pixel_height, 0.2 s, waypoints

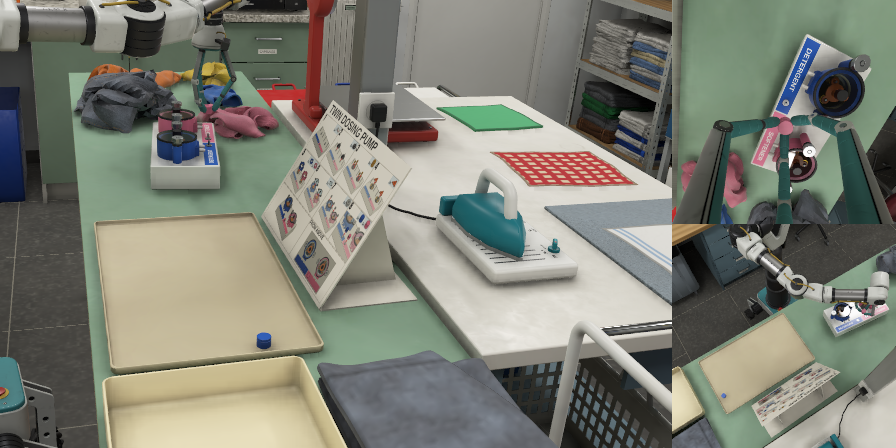R -275 593 2020, -1 100 -1, -100 -1 -7, 19, tips 0 -14 199, 15 10 199, -14 9 199. Base. Camera 752, 3 40 92, 100 -7 0

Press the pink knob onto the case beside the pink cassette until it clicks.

R207111133501498499485t500507498i490495497m510495497
